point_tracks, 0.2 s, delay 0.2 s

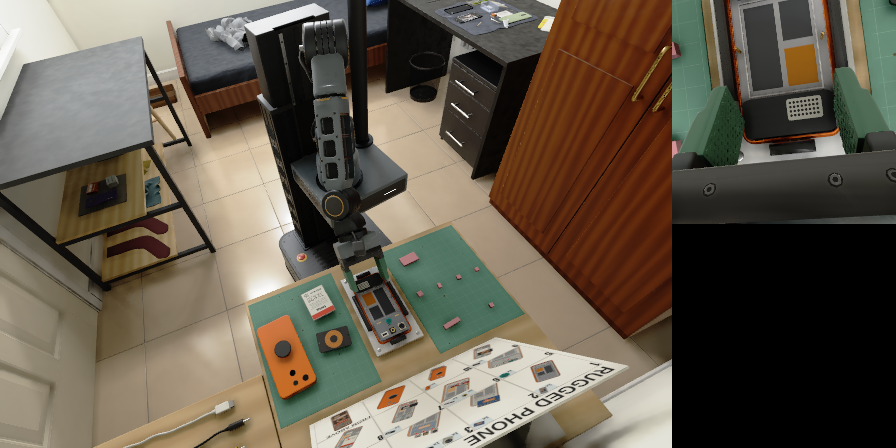R 75 129 808, 33 94 9, -92 34 -18, 68. Base. Camera 749, -8 -63 -77
0: (350.3, 229.9, 0.797)
1: (384.1, 271.3, 0.816)
2: (350.1, 285.4, 0.800)
base: (0.000, 0.000, 0.000)

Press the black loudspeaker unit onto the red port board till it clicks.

0: (350.3, 230.4, 0.798)
1: (387.0, 270.5, 0.818)
2: (347.1, 287.0, 0.800)
